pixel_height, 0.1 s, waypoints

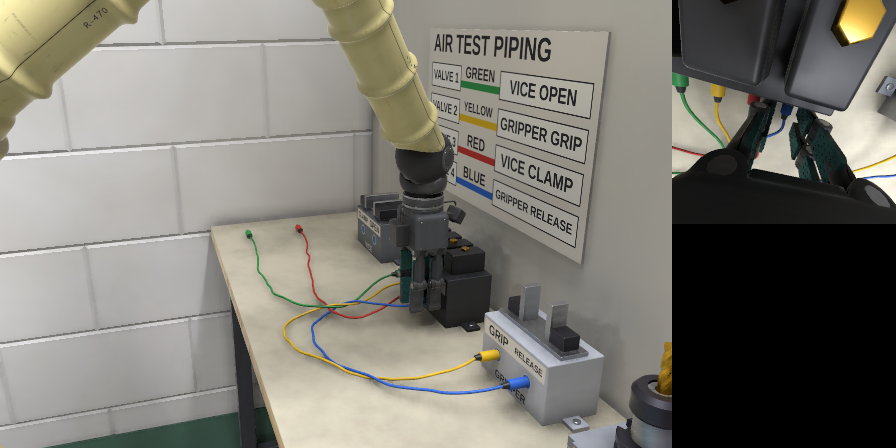R 130 427 909, 0 100 0, 28 0 -96, 27. Base. Camera 479, 0 32 95, 100 1 0

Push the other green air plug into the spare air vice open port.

R417287065500500500500 B500500500
